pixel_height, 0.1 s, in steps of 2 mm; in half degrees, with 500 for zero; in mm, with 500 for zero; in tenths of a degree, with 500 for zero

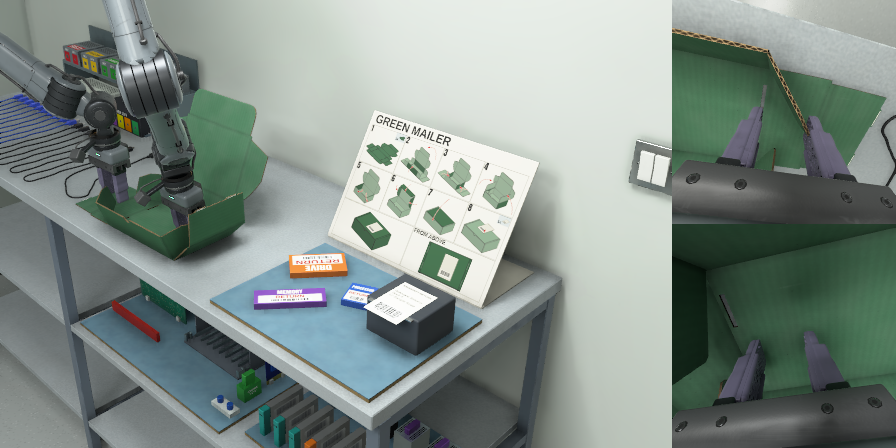R -322 834 1539, 9 99 10, -74 0 68, 44. L -514 791 1655, 2 100 3, -76 0 65, 46. Base. Camera 1701, 0 47 89, 100 -1 0

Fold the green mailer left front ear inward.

R189236429501500500501 L129196456493500492499 B500500500
